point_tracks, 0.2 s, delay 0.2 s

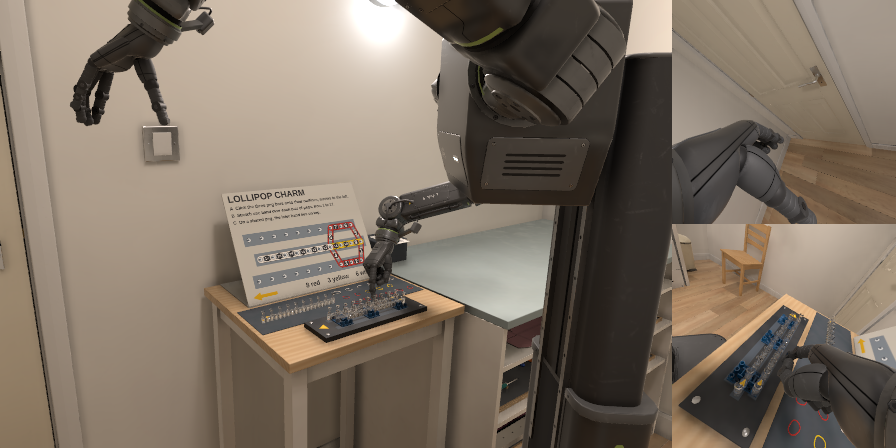R 126 161 1163, 25 96 9, -81 26 -52, 0, tips 27 66 79, 26 90 102, 5 34 54, -8 32 49, -18 32 46. L -281 -144 620, -1 97 23, 100 3 -7, 81, tips 13 10 103, 18 -89 104, 3 -89 105, -11 -90 102, -24 -88 86. Base. Camera 466, 1 -97 -23
0: (373.1, 241.2, 1.153)
1: (387.6, 285.3, 1.168)
2: (381.7, 287.9, 1.158)
3: (0.027, 0.066, 0.079)
4: (0.026, 0.090, 0.102)
5: (0.005, 0.034, 0.054)
6: (-0.008, 0.032, 0.049)
7: (-0.018, 0.032, 0.046)
10: (118.1, 21.0, 0.592)
11: (162.9, 116.8, 0.616)
12: (91.2, 116.0, 0.623)
13: (0.013, 0.010, 0.103)
14: (0.018, -0.089, 0.104)
15: (0.003, -0.089, 0.105)
16: (-0.011, -0.090, 0.102)
17: (-0.024, -0.088, 0.086)
base: (0.000, 0.000, 0.000)

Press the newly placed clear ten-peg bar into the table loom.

0: (374.8, 230.8, 1.127)
1: (385.5, 275.5, 1.155)
2: (379.5, 278.1, 1.145)
4: (0.025, 0.092, 0.102)
7: (-0.018, 0.032, 0.047)
10: (118.2, 21.0, 0.592)
11: (162.9, 116.8, 0.616)
12: (91.2, 116.0, 0.623)
